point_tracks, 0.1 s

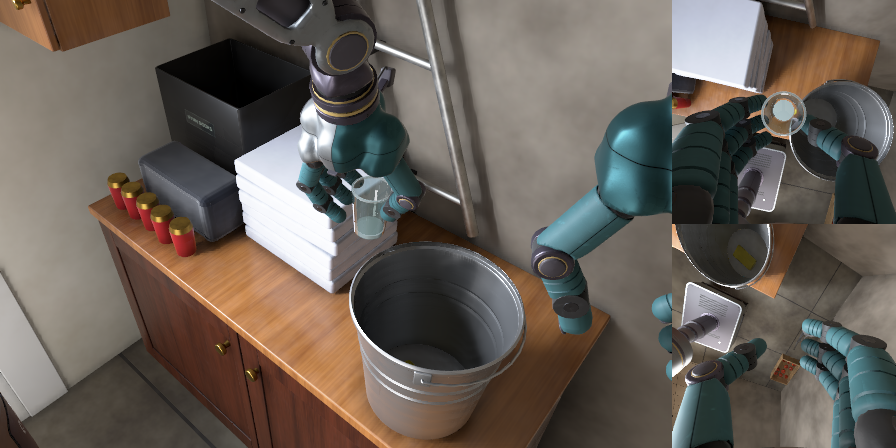R 272 89 512, 1 76 65, 97 16 -20, 60, tips 0 -45 232, 37 42 234, 0 43 235, -37 43 234. L 50 -38 902, 15 51 85, 87 33 -36, 51, tips 0 40 232, 37 -39 235, 0 -39 235, -37 -35 234. Camera 934, 0 -76 -66
0: (680.4, 221.1, 0.434)
1: (583.3, 311.3, 0.520)
2: (675.5, 328.0, 0.504)
3: (0.000, -0.045, 0.232)
4: (0.037, 0.042, 0.234)
5: (0.000, 0.043, 0.235)
6: (-0.037, 0.043, 0.234)
10: (356.9, 154.9, 0.800)
11: (385.5, 206.8, 0.890)
12: (346.7, 192.9, 0.915)
13: (0.000, 0.040, 0.232)
14: (0.037, -0.039, 0.235)
15: (0.000, -0.039, 0.235)
16: (-0.037, -0.035, 0.234)

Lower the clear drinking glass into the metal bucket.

0: (681.0, 220.7, 0.433)
1: (583.4, 310.9, 0.520)
2: (676.4, 327.7, 0.504)
5: (0.000, 0.043, 0.234)
10: (390.4, 158.0, 0.768)
11: (416.4, 213.9, 0.852)
12: (387.1, 199.1, 0.879)
13: (0.000, 0.037, 0.231)
14: (0.037, -0.036, 0.234)
15: (0.000, -0.035, 0.234)
16: (-0.037, -0.036, 0.234)
